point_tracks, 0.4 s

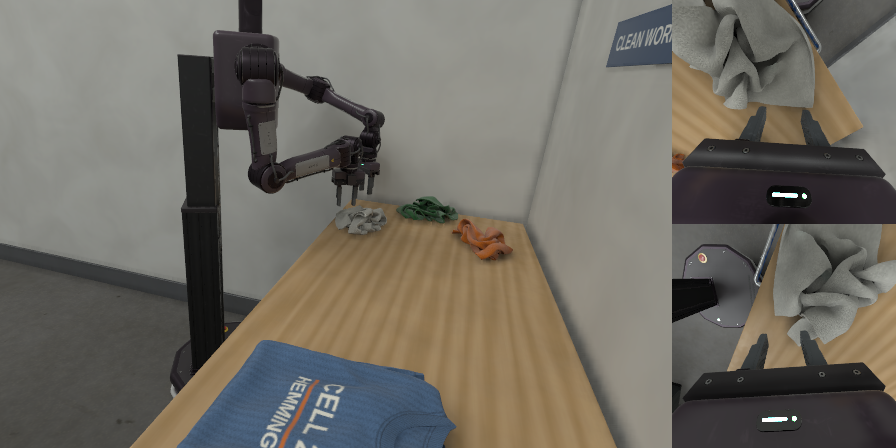R 38 -79 1507, -6 93 35, 96 -4 29, 46. L 122 -142 1682, -6 93 36, -48 -34 81, 50. Base. Camera 1372, 7 -93 -36
0: (347.7, 169.6, 1.464)
1: (336.7, 201.7, 1.497)
2: (353.6, 201.2, 1.517)
10: (367.0, 159.7, 1.639)
11: (360.1, 186.2, 1.710)
12: (369.3, 190.9, 1.654)
base: (0.000, 0.000, 0.000)

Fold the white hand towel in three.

0: (347.2, 174.8, 1.471)
1: (336.3, 206.7, 1.504)
2: (353.2, 206.1, 1.523)
10: (366.7, 164.4, 1.646)
11: (359.8, 190.6, 1.717)
12: (368.9, 195.4, 1.660)
